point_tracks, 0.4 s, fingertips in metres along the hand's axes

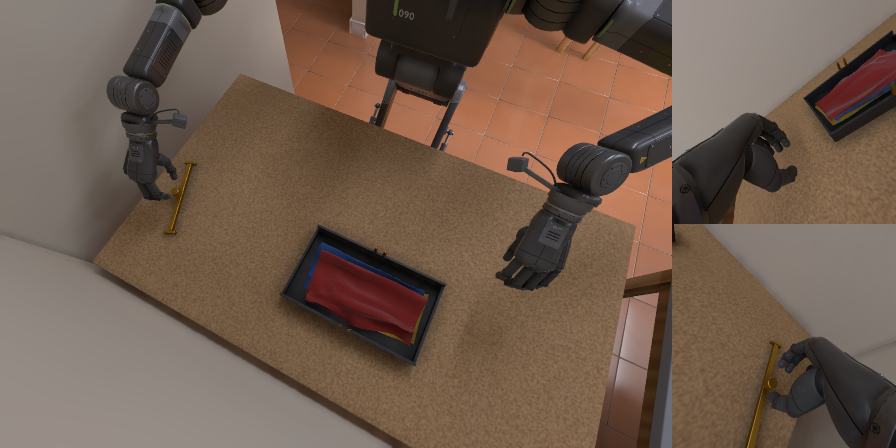R -425 -99 790, 4 36 93, -27 90 -33, 38, tips 15 21 124, 23 74 125, 6 74 125, -10 40 66, -22 39 60. L 337 83 617, -4 50 86, 45 -76 47, 30, tips 15 -24 124, 21 -69 125, 4 -69 125, -13 -69 122, -28 -71 109. Base. Camera 759, -3 -36 -93
0: (137.8, 158.1, 0.678)
1: (172.5, 174.3, 0.800)
2: (162.3, 194.2, 0.780)
3 thumb: (0.015, 0.021, 0.124)
4 index: (0.023, 0.074, 0.125)
5 middle: (0.006, 0.074, 0.125)
6 ring: (-0.010, 0.040, 0.066)
7 little: (-0.022, 0.039, 0.060)
10: (542.9, 236.9, 0.513)
11: (507.7, 254.8, 0.628)
12: (502.8, 275.5, 0.605)
13 thumb: (0.015, -0.024, 0.124)
14 index: (0.021, -0.069, 0.125)
15 middle: (0.004, -0.069, 0.125)
16 ring: (-0.013, -0.069, 0.122)
17 little: (-0.028, -0.071, 0.109)
base: (0.000, 0.000, 0.000)

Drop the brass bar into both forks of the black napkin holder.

0: (140.5, 160.8, 0.688)
1: (174.7, 175.9, 0.810)
2: (164.1, 196.5, 0.790)
3 thumb: (0.015, 0.019, 0.124)
4 index: (0.023, 0.075, 0.125)
5 middle: (0.006, 0.075, 0.125)
6 ring: (-0.010, 0.040, 0.067)
7 little: (-0.021, 0.039, 0.060)
10: (543.0, 236.8, 0.513)
11: (507.8, 254.6, 0.629)
12: (502.8, 275.5, 0.605)
13 thumb: (0.015, -0.025, 0.124)
17 little: (-0.027, -0.071, 0.109)
